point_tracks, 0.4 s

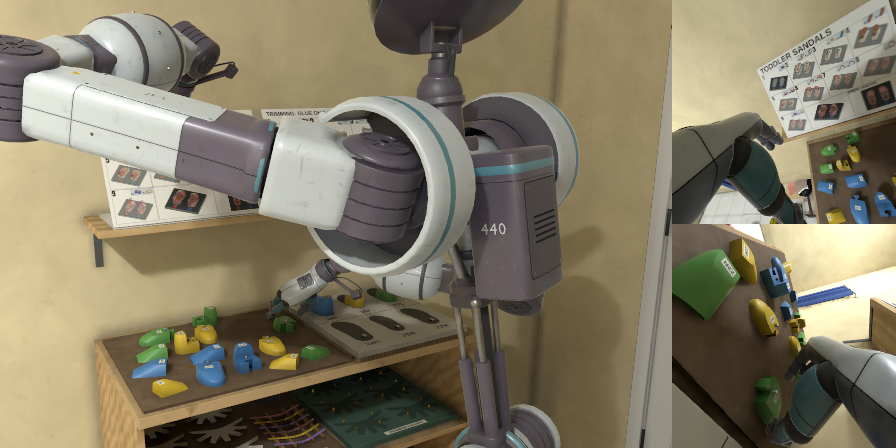R -137 248 1789, -34 60 72, -86 10 -50, 45, tips 22 14 153, 22 103 155, 8 54 93. L -349 -132 1353, 0 98 22, 77 14 -63, 119, tips 22 14 152, 30 -130 154, 6 -130 154. Camera 688, 0 -98 -22
0: (298.7, 289.5, 1.702)
1: (296.1, 310.5, 1.805)
2: (275.1, 314.4, 1.773)
3: (0.022, 0.014, 0.153)
4: (0.022, 0.103, 0.155)
5: (0.008, 0.054, 0.093)
10: (165.7, 102.0, 1.327)
11: (189.6, 163.0, 1.310)
12: (149.4, 157.6, 1.397)
13: (0.022, 0.014, 0.152)
14: (0.030, -0.130, 0.154)
15: (0.006, -0.130, 0.154)

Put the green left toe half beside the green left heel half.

0: (298.7, 297.9, 1.709)
1: (291.2, 319.5, 1.803)
2: (280.0, 321.7, 1.786)
3: (0.022, 0.029, 0.153)
4: (0.022, 0.090, 0.155)
5: (0.008, 0.055, 0.093)
10: (165.7, 102.0, 1.327)
11: (189.6, 162.9, 1.310)
12: (149.5, 157.6, 1.397)
